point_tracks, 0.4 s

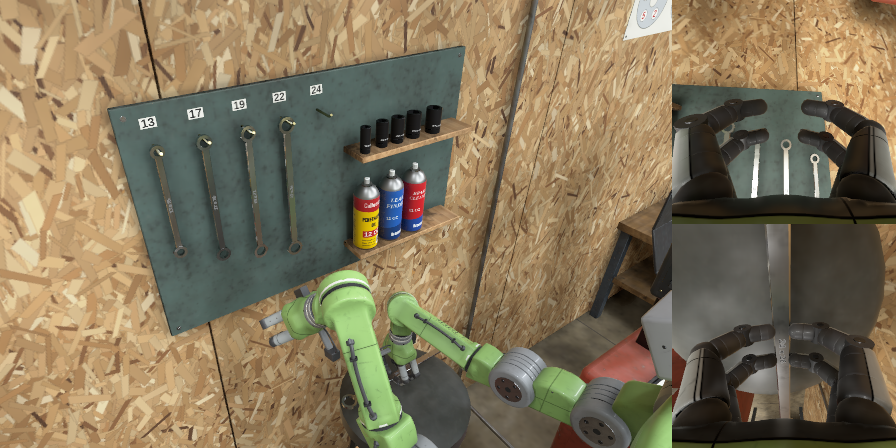R 171 425 1318, 1 84 54, -54 -45 71, 12, tips 18 -16 130, 18 12 130, -18 12 130, -18 -16 130. L -96 193 925, -45 30 84, -78 33 -53, 33, tips 19 24 131, 18 -25 130, -18 -24 130, -18 24 130. Camera 1885, -1 -84 -54
0: (398.6, 344.1, 1.253)
1: (399.4, 377.8, 1.307)
2: (392.3, 370.0, 1.329)
3: (0.018, -0.016, 0.130)
4: (0.018, 0.012, 0.130)
5: (-0.018, 0.012, 0.130)
6: (-0.018, -0.016, 0.130)
10: (310.8, 312.2, 0.823)
11: (275.0, 326.6, 0.911)
12: (297.5, 315.0, 0.939)
13: (0.019, 0.024, 0.131)
14: (0.018, -0.025, 0.130)
15: (-0.018, -0.024, 0.130)
16: (-0.018, 0.024, 0.130)

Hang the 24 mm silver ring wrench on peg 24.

0: (399.8, 330.1, 1.215)
1: (398.0, 362.5, 1.278)
2: (393.2, 357.6, 1.291)
3: (0.018, 0.002, 0.118)
4: (0.018, -0.015, 0.109)
5: (-0.018, -0.014, 0.110)
6: (-0.018, 0.012, 0.109)
10: (310.9, 312.3, 0.823)
11: (275.1, 326.7, 0.910)
12: (297.5, 315.0, 0.938)
16: (-0.018, 0.024, 0.131)
